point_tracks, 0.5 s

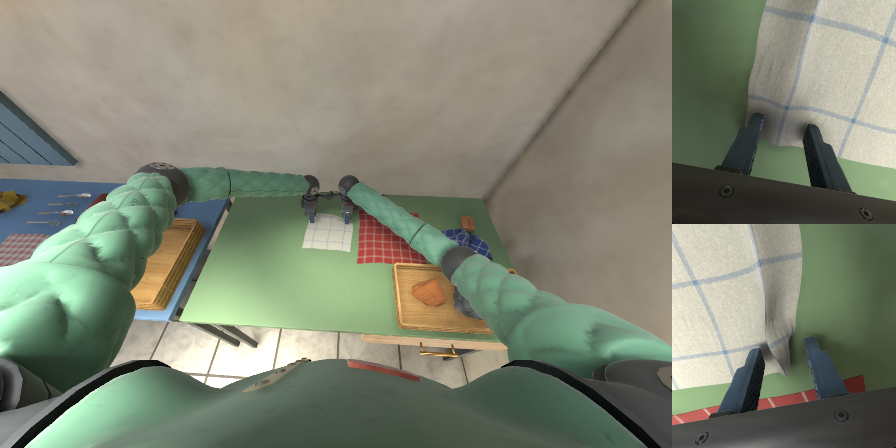R 54 -29 1086, 0 62 79, 11 -78 61, 40. L -113 -34 1104, 0 61 79, -11 79 -61, 40. Base. Head 0 52. Camera 1668, 0 -61 -79
0: (347.2, 199.8, 0.991)
1: (345.7, 221.9, 1.067)
2: (346.7, 212.4, 1.104)
10: (310.0, 199.1, 1.009)
11: (311.0, 220.8, 1.085)
12: (313.1, 211.4, 1.122)
base: (0.000, 0.000, 0.000)
head: (0.000, 0.907)

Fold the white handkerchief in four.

0: (347.6, 197.9, 0.995)
1: (346.0, 220.7, 1.069)
2: (347.0, 210.2, 1.110)
10: (310.2, 198.7, 1.018)
11: (311.1, 220.8, 1.093)
12: (313.4, 210.5, 1.134)
